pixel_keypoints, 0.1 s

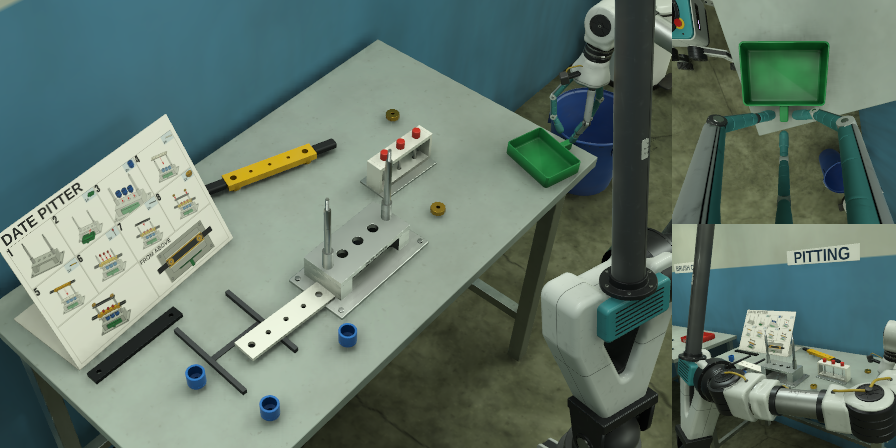R 526 -206 2151, -10 72 69, -4 -69 72, 31, tips 0 -22 199, 18 10 200, -19 11 200. Base. Camera 1503, 0 -68 -74

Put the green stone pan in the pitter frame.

R745309509732384509727363508t500501500i500500500m500500500 B500500500
